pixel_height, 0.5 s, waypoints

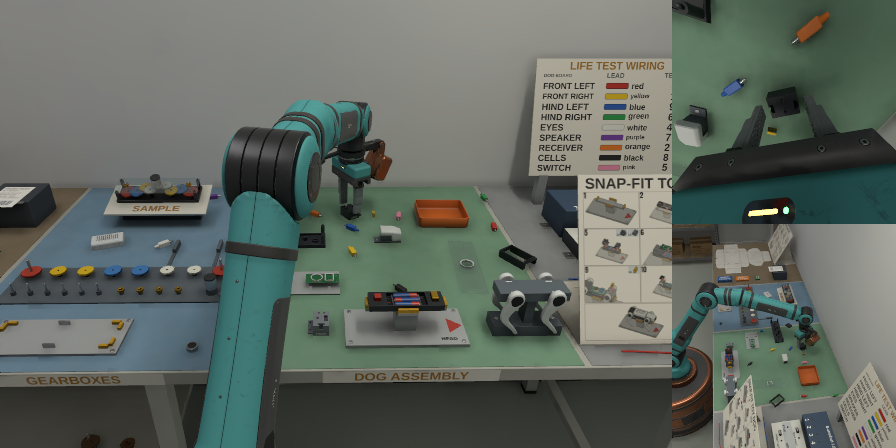R 39 580 1157, 0 100 0, -52 0 85, 55. Camera 616, 0 48 87, 100 0 0

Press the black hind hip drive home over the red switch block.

R349209019500500500500
